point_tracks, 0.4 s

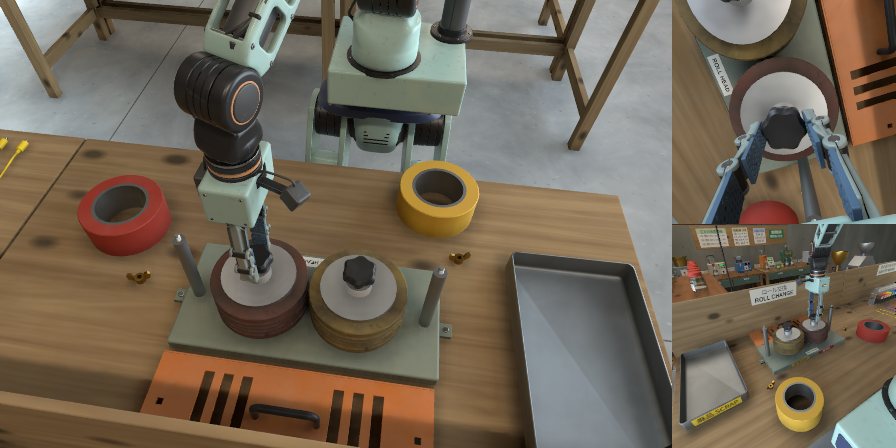R -119 44 699, -1 63 77, -20 76 -62, 46. Base. Camera 729, 1 -63 -77
0: (241.7, 198.1, 0.606)
1: (260.2, 235.7, 0.719)
2: (246.5, 271.9, 0.678)
base: (0.000, 0.000, 0.000)

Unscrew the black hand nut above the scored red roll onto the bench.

0: (242.0, 197.0, 0.606)
1: (242.3, 241.6, 0.711)
2: (265.1, 264.6, 0.685)
